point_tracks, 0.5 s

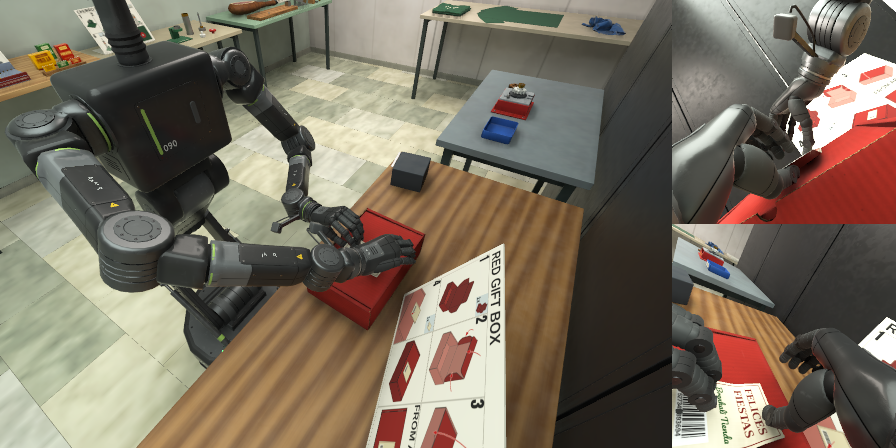R 130 82 753, 40 36 84, 81 -58 -14, 58, tips 16 12 124, 21 84 125, 4 84 125, -12 85 122, -27 87 109. L 39 54 793, 67 74 -7, -33 39 86, 16, tips 16 -31 124, 22 -62 125, 5 -61 124, -12 -61 121, -28 -61 109. Base. Camera 712, -1 -70 -71
0: (373.8, 241.7, 0.651)
1: (375.4, 265.9, 0.758)
2: (402.2, 247.8, 0.747)
3: (0.016, 0.012, 0.124)
4: (0.021, 0.084, 0.125)
5: (0.004, 0.084, 0.125)
6: (-0.012, 0.085, 0.122)
7: (-0.027, 0.087, 0.109)
10: (318.9, 209.7, 0.801)
11: (347.8, 246.6, 0.808)
12: (353.1, 242.0, 0.777)
13: (0.016, -0.031, 0.124)
14: (0.022, -0.062, 0.125)
15: (0.005, -0.061, 0.124)
16: (-0.012, -0.061, 0.121)
17: (-0.028, -0.061, 0.109)
base: (0.000, 0.000, 0.000)

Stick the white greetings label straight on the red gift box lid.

0: (373.2, 244.1, 0.656)
1: (373.1, 269.2, 0.764)
2: (403.7, 248.3, 0.751)
3: (0.012, 0.000, 0.123)
7: (-0.028, 0.087, 0.109)
10: (315.5, 207.7, 0.805)
11: (344.0, 244.7, 0.814)
12: (349.8, 239.5, 0.779)
13: (0.014, -0.027, 0.124)
15: (0.004, -0.062, 0.125)
16: (-0.012, -0.063, 0.122)
17: (-0.028, -0.064, 0.109)
